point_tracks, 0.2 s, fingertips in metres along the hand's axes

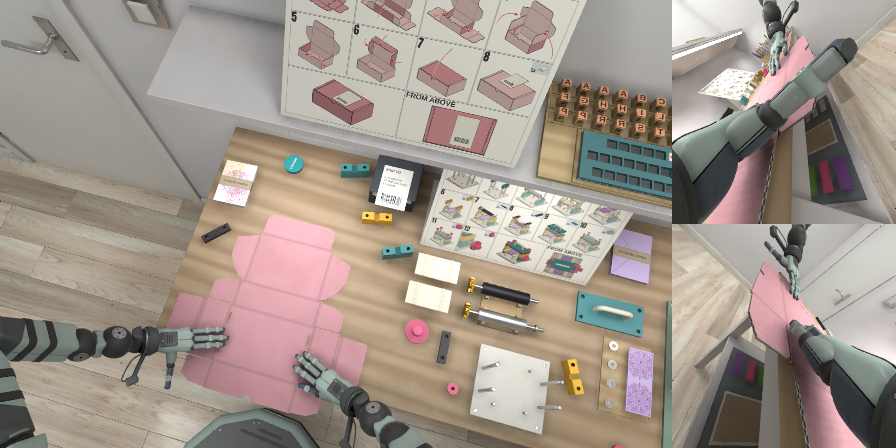R -31 388 1172, -18 20 96, -77 -64 -1, 27, tips 47 87 63, 24 121 78, 1 131 82, -15 122 79. L -347 305 1208, 27 30 92, -95 21 21, 81, tips 103 -4 28, 22 -120 81, 7 -130 84, -14 -122 82. Base. Camera 1980, -1 -35 -94
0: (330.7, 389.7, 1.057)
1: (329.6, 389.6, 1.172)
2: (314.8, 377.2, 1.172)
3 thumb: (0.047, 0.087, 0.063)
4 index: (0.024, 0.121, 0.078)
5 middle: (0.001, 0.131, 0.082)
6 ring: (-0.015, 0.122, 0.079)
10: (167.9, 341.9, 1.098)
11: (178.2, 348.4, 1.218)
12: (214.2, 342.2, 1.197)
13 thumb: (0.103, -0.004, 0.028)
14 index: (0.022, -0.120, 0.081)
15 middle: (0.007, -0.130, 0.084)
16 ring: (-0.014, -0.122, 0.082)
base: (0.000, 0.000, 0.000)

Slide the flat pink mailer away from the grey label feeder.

0: (328.3, 393.7, 1.058)
1: (326.1, 392.6, 1.173)
2: (315.9, 384.2, 1.173)
3 thumb: (0.046, 0.087, 0.063)
4 index: (0.024, 0.120, 0.079)
5 middle: (0.006, 0.123, 0.091)
6 ring: (-0.014, 0.120, 0.082)
10: (167.2, 346.0, 1.101)
11: (175.1, 352.8, 1.220)
12: (212.0, 347.2, 1.203)
13 thumb: (0.103, -0.003, 0.028)
14 index: (0.023, -0.115, 0.087)
15 middle: (0.012, -0.117, 0.096)
16 ring: (-0.014, -0.117, 0.087)
